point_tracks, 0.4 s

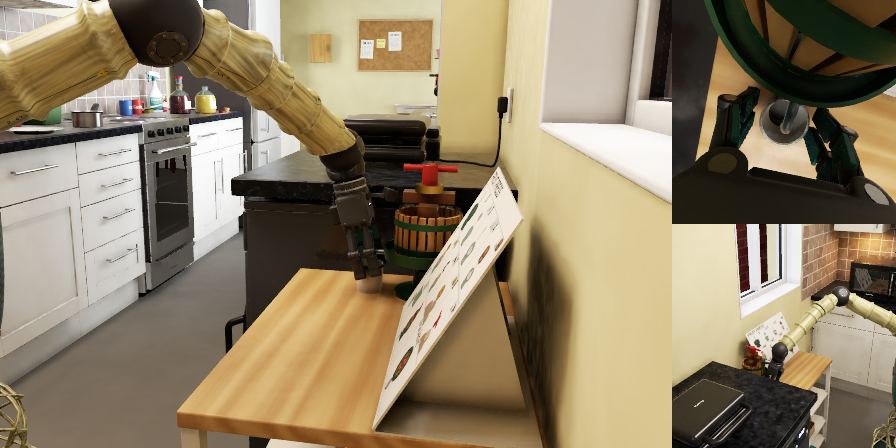R 66 80 1224, 24 96 16, -19 21 -96, 70. Camera 400, 1 -98 -22
0: (354.2, 205.0, 1.205)
1: (371.9, 257.7, 1.267)
2: (365.5, 270.2, 1.181)

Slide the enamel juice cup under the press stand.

0: (346.7, 186.6, 1.199)
1: (364.9, 240.4, 1.261)
2: (358.0, 251.7, 1.175)
